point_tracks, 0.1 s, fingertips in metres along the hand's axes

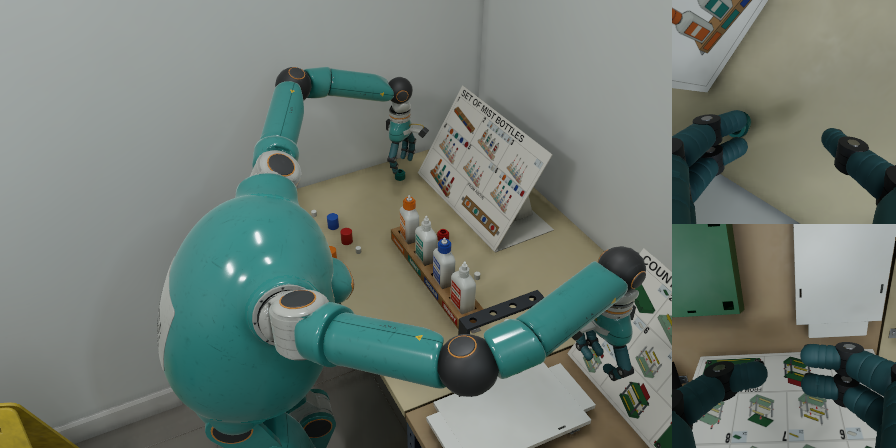R 477 253 1288, 9 78 63, -37 -56 74, 22, tips 0 -20 129, 12 19 131, -12 19 130. L 190 -182 2087, 8 78 63, -50 58 -65, 57, tips 0 38 145, 12 -37 147, -12 -36 146. Base. Camera 2078, -8 -77 -63
0: (609.4, 317.2, 1.213)
1: (606.7, 371.6, 1.273)
2: (591.6, 355.1, 1.304)
3 thumb: (0.000, -0.020, 0.129)
4 index: (0.012, 0.019, 0.131)
5 middle: (-0.012, 0.019, 0.130)
10: (399.2, 125.6, 2.011)
11: (394.2, 167.8, 2.061)
12: (405.8, 154.1, 2.112)
13 thumb: (0.000, 0.038, 0.145)
14 index: (0.012, -0.037, 0.147)
15 middle: (-0.012, -0.036, 0.146)
base: (0.000, 0.000, 0.000)

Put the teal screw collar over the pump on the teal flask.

0: (609.5, 317.3, 1.214)
1: (606.8, 371.7, 1.273)
2: (591.7, 355.2, 1.304)
3 thumb: (0.000, -0.021, 0.129)
5 middle: (-0.012, 0.019, 0.131)
10: (398.0, 123.9, 2.058)
11: (394.9, 165.5, 2.107)
12: (403.0, 151.3, 2.161)
15 middle: (-0.012, -0.037, 0.146)
